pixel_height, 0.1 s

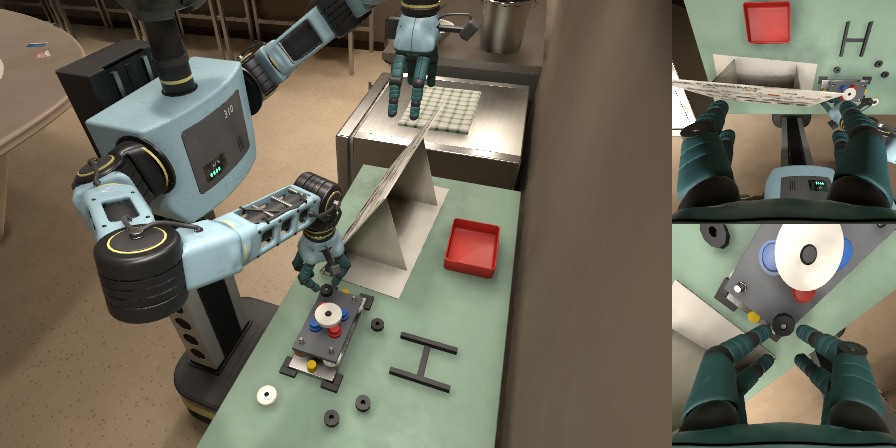R -58 652 570, -3 100 7, -93 0 -37, 24, tips 19 -20 131, 19 20 131, -19 20 131, -19 -20 130. L 121 328 704, 0 100 0, -37 0 -93, 112, tips 19 66 131, 19 -66 131, -19 -66 131, -19 66 131. Base. Camera 729, -3 67 75, 100 5 0

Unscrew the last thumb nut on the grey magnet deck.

R323278077496559500476t500509497i500488496m500488496r500512496 L412093402500500500500 B500500500
